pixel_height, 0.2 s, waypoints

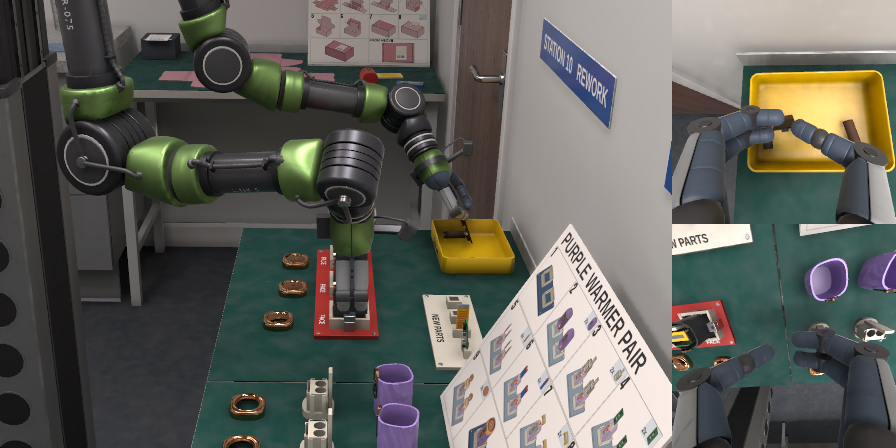R 31 577 1099, 3 100 3, -3 3 -100, 16, tips 0 -18 129, 12 16 130, -12 16 130. L 254 644 1588, 58 81 3, -7 8 -99, 11, tips 0 16 130, 12 -8 128, -12 -17 130. Base. Camera 706, 1 39 92, 100 -1 0

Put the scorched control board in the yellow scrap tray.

R352303128500500500501t500501500i500501500m500500500 L465216060500500500489t500493496i500500500m500511494 B500500500
